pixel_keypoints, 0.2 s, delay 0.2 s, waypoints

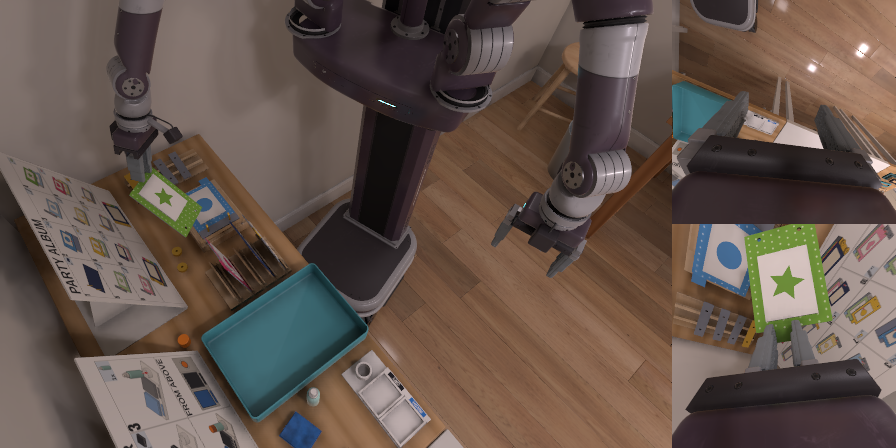R -427 -116 958, -21 69 70, -14 68 -72, 23. L 336 51 774, -6 55 84, 82 50 -27, 94. Base. Camera 1765, 6 -55 -83

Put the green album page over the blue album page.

R296354541315419528309427546 L720486500718568500658518500 B500500500
